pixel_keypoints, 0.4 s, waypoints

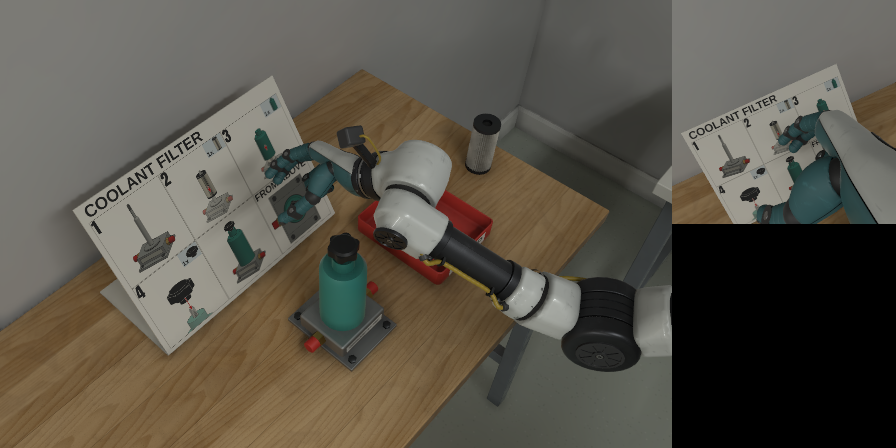R -78 -42 1035, -77 53 36, -20 -74 65, 69, tips 15 5 124, 24 89 126, 6 89 125, -10 40 66, -22 39 60. Base. Camera 1945, 0 -63 -78

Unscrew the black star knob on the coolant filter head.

R582398481515493506516419505t500500500i500500500m500500500r500500500l501500500 B500500500
